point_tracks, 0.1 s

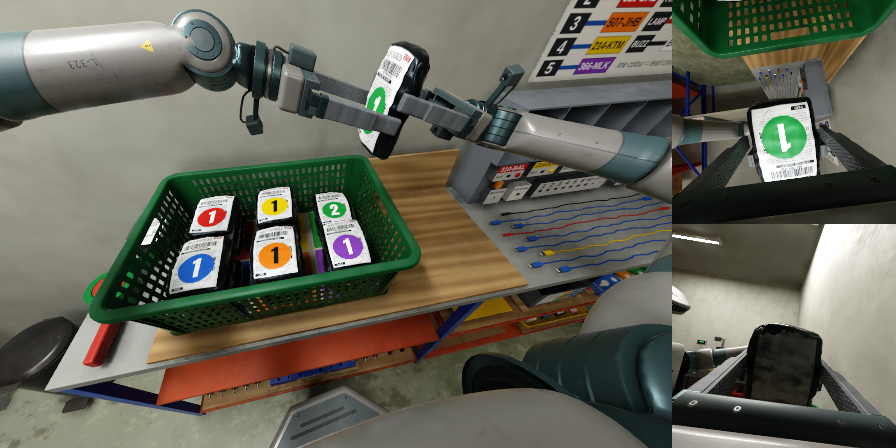R 93 -222 375, -93 -9 -36, -20 -71 68, 119. L 70 -199 391, 93 10 36, -20 -70 68, 128. Base. Head -18 46. Camera 595, 0 -69 -72
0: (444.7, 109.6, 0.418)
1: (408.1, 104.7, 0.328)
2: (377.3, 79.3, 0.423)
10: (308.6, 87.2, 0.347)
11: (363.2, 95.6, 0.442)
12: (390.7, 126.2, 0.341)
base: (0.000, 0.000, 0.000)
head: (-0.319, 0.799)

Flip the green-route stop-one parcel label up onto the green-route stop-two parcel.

0: (444.0, 109.8, 0.418)
1: (406.2, 103.1, 0.331)
2: (377.6, 79.5, 0.418)
10: (322.3, 91.9, 0.355)
11: (373.1, 98.8, 0.449)
12: (403.1, 129.9, 0.348)
head: (-0.316, 0.800)
